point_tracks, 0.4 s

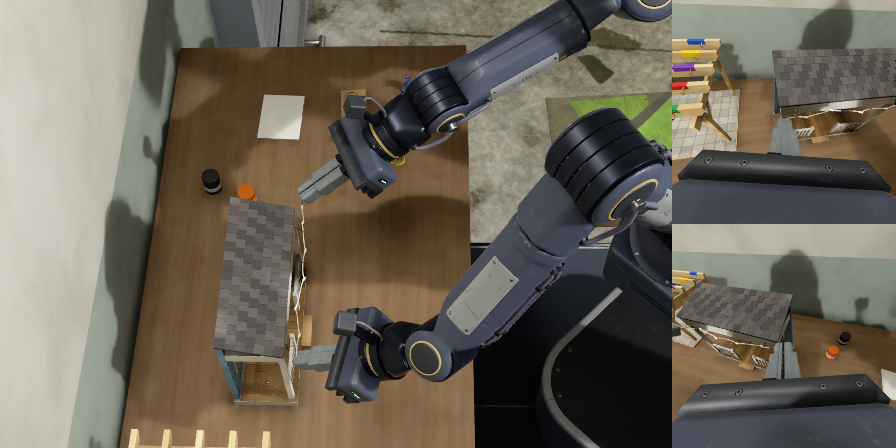R -38 -45 1525, -77 54 34, -33 -79 51, 1. L -40 178 1419, -74 16 66, 26 -83 49, 0. Camera 1451, -7 -52 -85
0: (375.2, 142.9, 1.485)
1: (310.5, 196.9, 1.520)
2: (305.7, 185.0, 1.531)
10: (374.3, 352.0, 1.340)
11: (306.3, 352.4, 1.424)
12: (302.2, 366.1, 1.414)

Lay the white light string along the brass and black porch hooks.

0: (370.3, 146.7, 1.495)
1: (305.9, 199.8, 1.530)
2: (301.5, 188.8, 1.540)
10: (370.7, 351.7, 1.339)
11: (302.9, 352.1, 1.423)
12: (298.7, 365.8, 1.413)
